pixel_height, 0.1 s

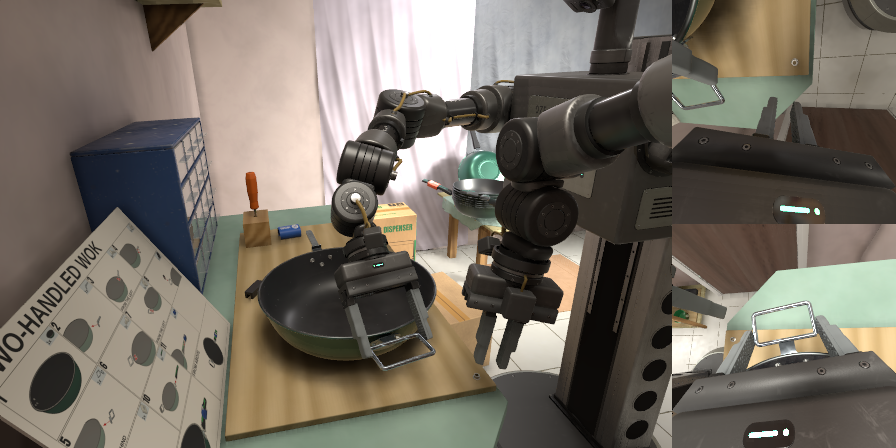R 68 373 489, 24 74 -63, -93 0 -36, 85. L 197 388 466, -20 97 -10, 97 19 -14, 20. Base. Camera 475, -2 36 93, 100 5 0

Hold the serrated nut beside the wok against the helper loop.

R395339102500500500490 L488353083490501497500 B500500500
